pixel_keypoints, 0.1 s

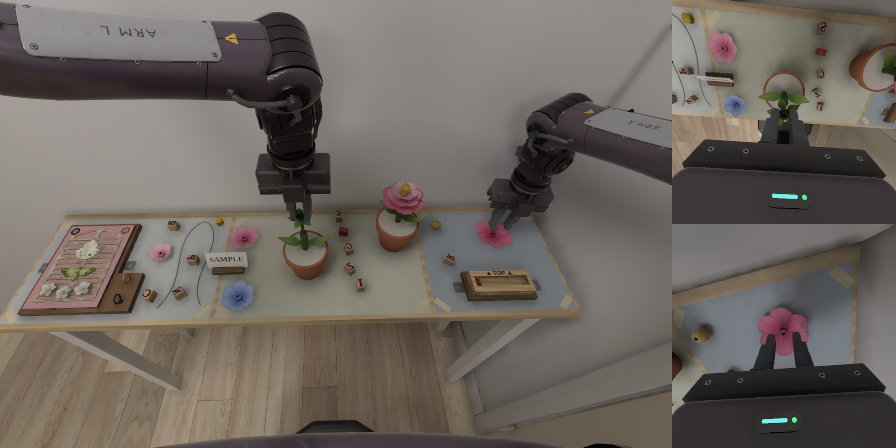R 387 -2 740, 0 61 79, 99 9 -7, 24. L -64 -19 569, 0 62 79, 100 -1 1, 14. Base. Camera 630, 0 -61 -79

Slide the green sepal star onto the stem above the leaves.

R686444500 L457410510472485508457486508 B500500500
